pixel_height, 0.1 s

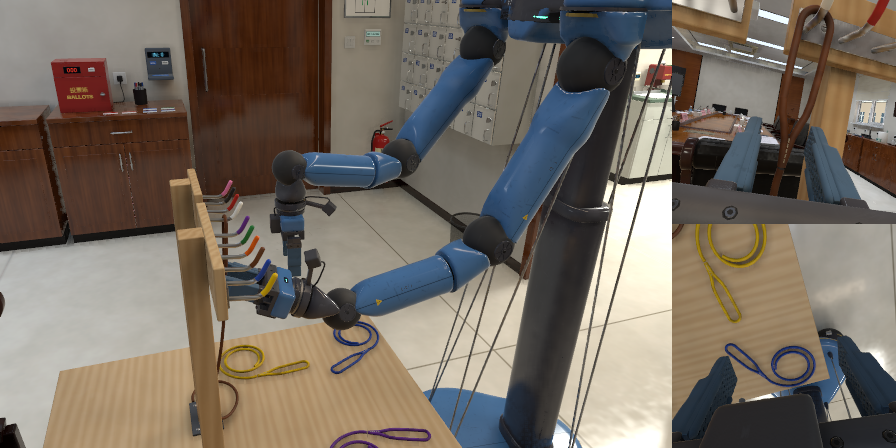R -94 552 1052, 0 100 0, -20 0 98, 94. L -187 423 749, -91 -38 -15, -16 0 99, 40. Base. Camera 773, 1 40 92, 100 -2 0

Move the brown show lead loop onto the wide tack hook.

R291260221 L219275350500500500460 B500500500
